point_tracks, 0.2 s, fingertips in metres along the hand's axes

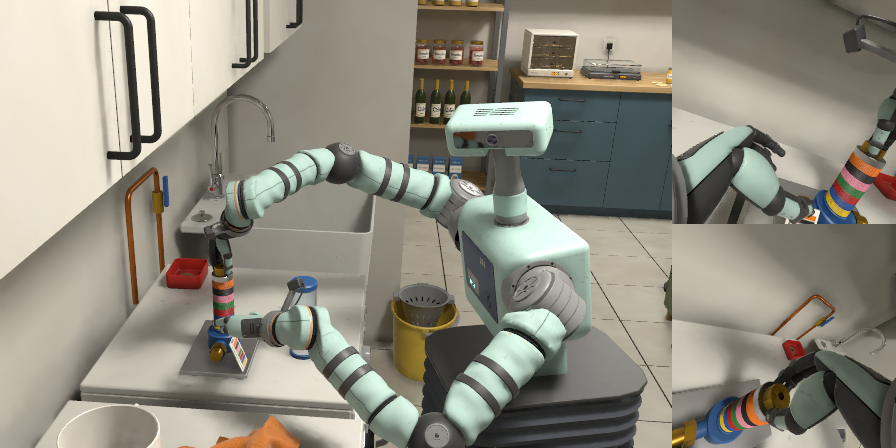R -238 91 1524, -2 94 35, -53 -31 79, 22, tips 9 20 104, 20 55 105, 6 56 105. L -194 188 1412, -30 6 95, 95 -9 30, 41, tips 13 -3 104, 12 -76 105, 5 -37 62. Base. Camera 832, 2 -93 -36
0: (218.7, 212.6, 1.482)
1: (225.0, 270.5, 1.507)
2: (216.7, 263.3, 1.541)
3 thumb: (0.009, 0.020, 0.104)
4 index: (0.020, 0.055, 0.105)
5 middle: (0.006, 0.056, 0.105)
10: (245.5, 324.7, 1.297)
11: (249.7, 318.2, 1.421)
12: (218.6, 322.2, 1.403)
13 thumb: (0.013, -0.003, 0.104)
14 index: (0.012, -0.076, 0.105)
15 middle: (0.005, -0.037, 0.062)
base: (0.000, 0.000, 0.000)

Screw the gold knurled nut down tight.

0: (218.0, 212.9, 1.481)
1: (224.8, 270.7, 1.507)
2: (215.7, 263.3, 1.541)
3 thumb: (0.009, 0.019, 0.104)
4 index: (0.020, 0.056, 0.105)
5 middle: (0.006, 0.056, 0.104)
10: (245.1, 324.8, 1.297)
11: (249.3, 318.4, 1.421)
12: (218.4, 322.4, 1.403)
13 thumb: (0.012, -0.003, 0.104)
14 index: (0.013, -0.075, 0.105)
15 middle: (0.005, -0.036, 0.062)
